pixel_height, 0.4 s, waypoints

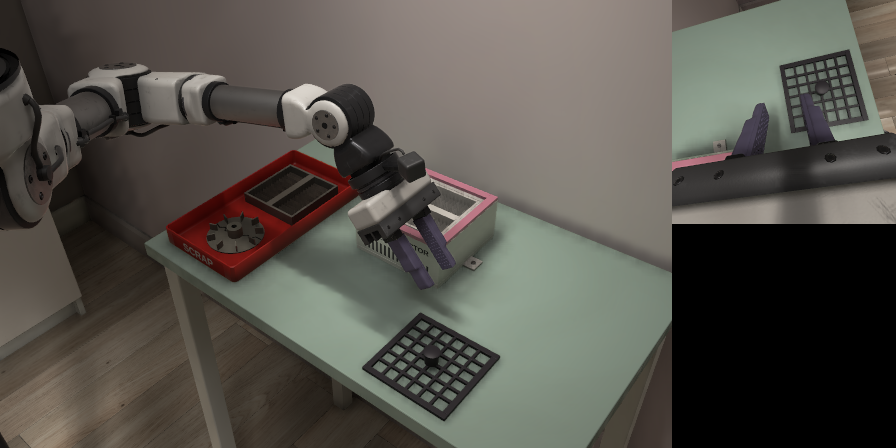R 95 575 648, 49 76 -43, -66 0 -75, 38. Base. Camera 674, -3 61 79, 100 5 0

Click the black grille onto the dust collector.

R434325061501501502500 B499500500
